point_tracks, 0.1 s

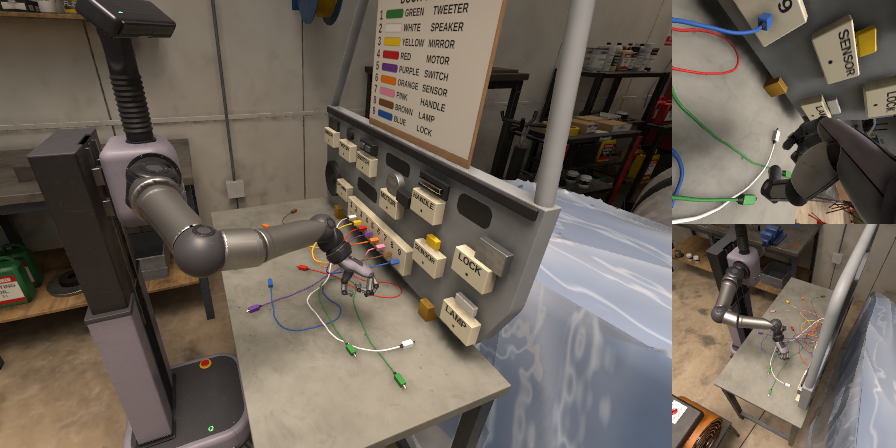R 57 184 858, -3 98 19, 100 4 -1, 15, tips 14 20 91, 14 58 92, 5 36 62, -8 34 56. Base. Camera 673, 3 -88 -48
0: (360.1, 250.1, 0.835)
1: (350.9, 296.1, 0.858)
2: (364.8, 296.6, 0.858)
3: (0.014, 0.020, 0.091)
4: (0.014, 0.058, 0.092)
5: (0.005, 0.036, 0.062)
6: (-0.008, 0.034, 0.056)
base: (0.000, 0.000, 0.000)

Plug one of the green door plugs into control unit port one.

0: (355.6, 255.8, 0.835)
1: (349.2, 304.5, 0.842)
2: (363.4, 303.7, 0.846)
3: (0.014, 0.019, 0.091)
4: (0.014, 0.059, 0.092)
5: (0.005, 0.036, 0.063)
6: (-0.008, 0.033, 0.056)
base: (0.000, 0.000, 0.001)
